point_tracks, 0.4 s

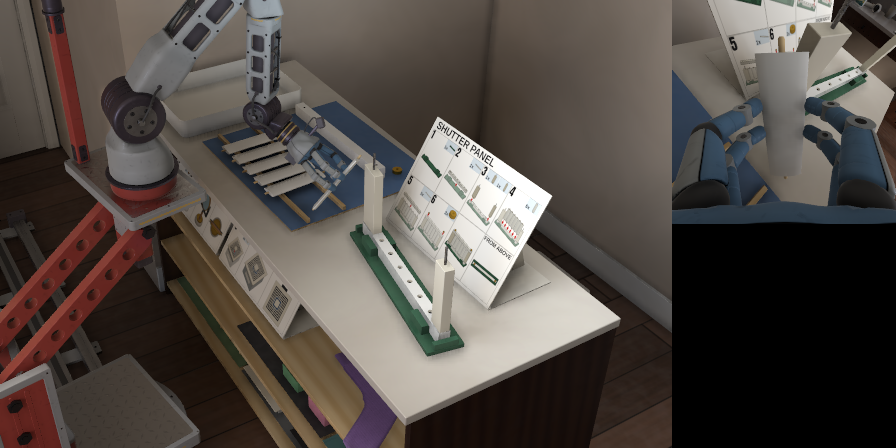R 6 -115 2298, 75 66 4, -21 30 -93, 45, tips 19 -30 146, 18 30 146, -18 30 146, -18 -30 146. Base. Camera 1404, 0 -81 -58
0: (301.0, 144.7, 2.293)
1: (339.9, 173.4, 2.328)
2: (334.6, 180.0, 2.268)
3: (0.019, -0.030, 0.146)
4: (0.018, 0.030, 0.146)
5: (-0.018, 0.030, 0.146)
6: (-0.018, -0.030, 0.146)
base: (0.000, 0.000, 0.000)

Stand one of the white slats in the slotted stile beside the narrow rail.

0: (303.2, 154.6, 2.256)
1: (346.2, 180.4, 2.253)
2: (337.0, 186.1, 2.211)
3: (0.019, -0.024, 0.145)
4: (0.018, 0.021, 0.144)
5: (-0.018, 0.020, 0.144)
6: (-0.018, -0.020, 0.144)
